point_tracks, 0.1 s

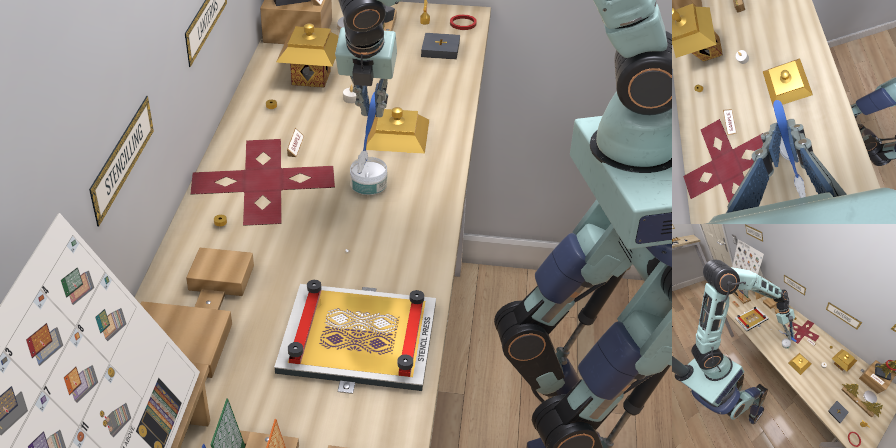R 66 -217 1867, 9 47 88, 98 11 -16, 14. Base. Camera 1157, -3 -78 -63
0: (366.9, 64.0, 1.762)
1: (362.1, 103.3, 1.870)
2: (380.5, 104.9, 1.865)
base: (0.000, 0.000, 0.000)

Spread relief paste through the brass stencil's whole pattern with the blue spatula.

0: (361.9, 77.7, 1.732)
1: (358.7, 123.1, 1.832)
2: (373.1, 124.5, 1.828)
